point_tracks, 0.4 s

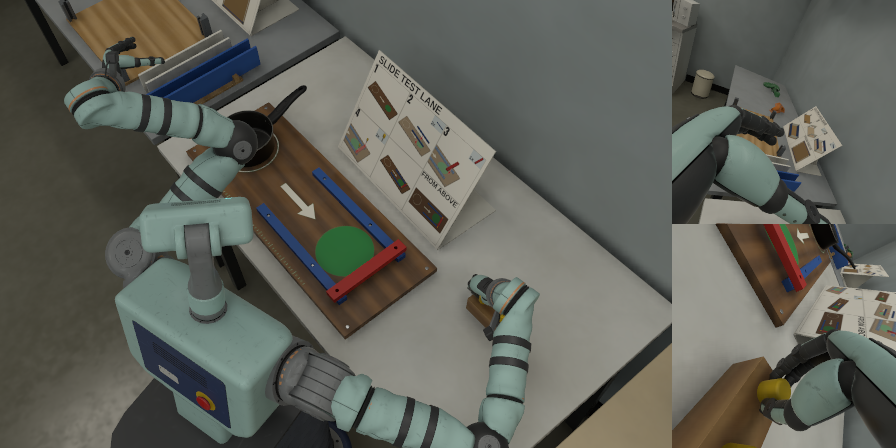R 331 163 1516, 29 39 88, -60 -64 48, 16, tips 13 26 104, 20 55 105, 6 54 105. L -381 -344 1357, 70 -41 59, 71 50 -50, 81, tips 13 10 103, 18 -89 104, 3 -89 105. Base. Camera 2259, -8 -55 -83
0: (478.1, 279.5, 1.411)
1: (489.5, 302.0, 1.507)
2: (477.9, 290.7, 1.524)
3: (0.013, 0.026, 0.104)
4: (0.020, 0.055, 0.105)
5: (0.006, 0.054, 0.105)
10: (89.2, 67.4, 1.287)
11: (158.7, 60.1, 1.332)
12: (129.7, 41.4, 1.382)
13: (0.013, 0.010, 0.103)
14: (0.018, -0.089, 0.104)
15: (0.003, -0.089, 0.105)
base: (0.000, 0.000, 0.000)

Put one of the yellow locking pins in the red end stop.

0: (478.5, 278.3, 1.406)
1: (487.4, 298.6, 1.506)
2: (480.7, 292.0, 1.516)
3: (0.014, 0.031, 0.102)
4: (0.020, 0.051, 0.104)
5: (0.006, 0.050, 0.103)
10: (89.1, 67.5, 1.287)
11: (158.6, 60.1, 1.332)
12: (129.7, 41.5, 1.382)
